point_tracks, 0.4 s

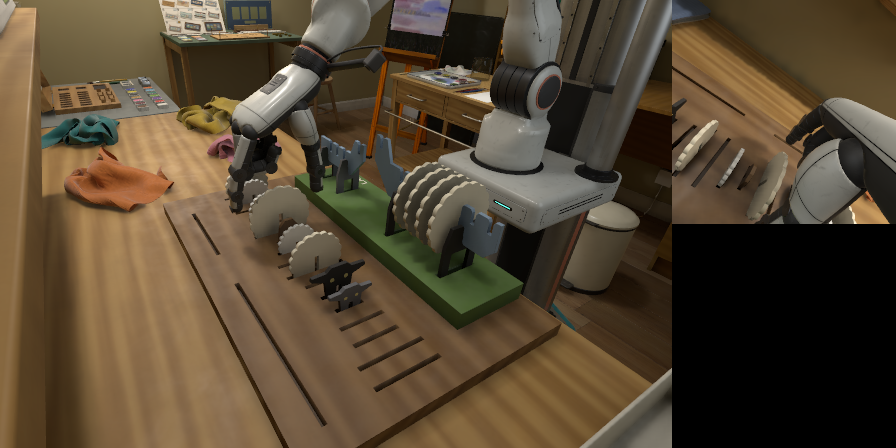R -96 -53 672, 0 87 49, -85 26 -46, 84, tips 21 -5 177, 21 138 178, 9 62 105, -14 58 94, -30 56 85. Camera 405, 3 -85 -52
0: (270.9, 117.3, 0.612)
1: (304.5, 183.5, 0.695)
2: (246.3, 197.7, 0.648)
3: (0.021, -0.005, 0.177)
4: (0.021, 0.138, 0.178)
5: (0.009, 0.062, 0.105)
6: (-0.014, 0.058, 0.094)
7: (-0.030, 0.056, 0.085)

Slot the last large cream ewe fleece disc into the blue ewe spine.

0: (272.8, 135.9, 0.627)
1: (304.9, 198.8, 0.711)
2: (247.8, 213.3, 0.662)
7: (-0.030, 0.055, 0.084)
